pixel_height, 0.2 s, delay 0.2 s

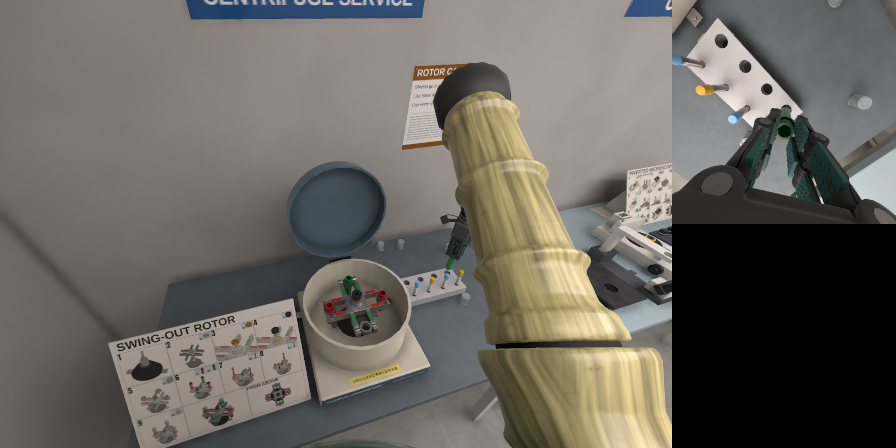R 443 699 727, -1 100 1, 69 0 73, 19. Base. Camera 854, 0 62 79, 100 0 0

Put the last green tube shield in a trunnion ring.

R444246212500500500481 B500500500
